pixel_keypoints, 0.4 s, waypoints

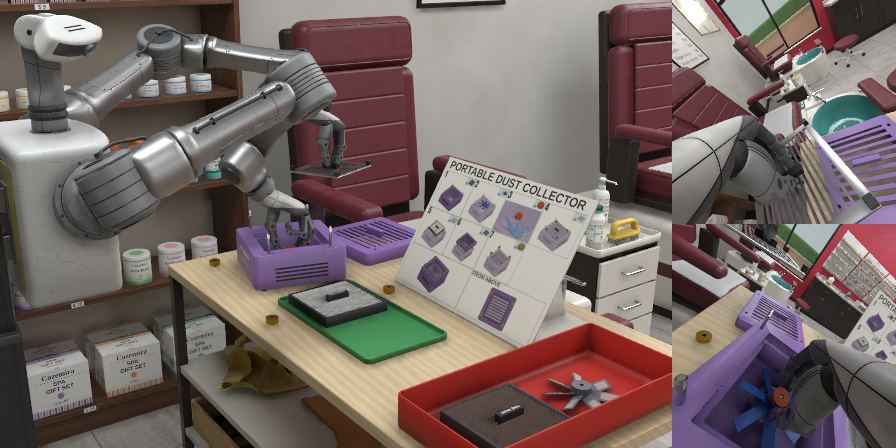R -108 49 1827, 1 95 31, 94 -11 31, 32, tips 15 27 134, 26 74 135, 7 75 135, -11 43 70. L -12 -158 2005, 1 95 31, -60 25 -76, 7, tips 16 -36 134, 26 -60 135, 6 -59 134, -11 -47 60. Base. Camera 669, -1 -95 -31

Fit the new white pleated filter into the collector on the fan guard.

R451454500441531499465527500t500500500i500500500m500500500r500500500 L494335500492406501496404499t494480493i497509497m500509496r500501500 B500500500
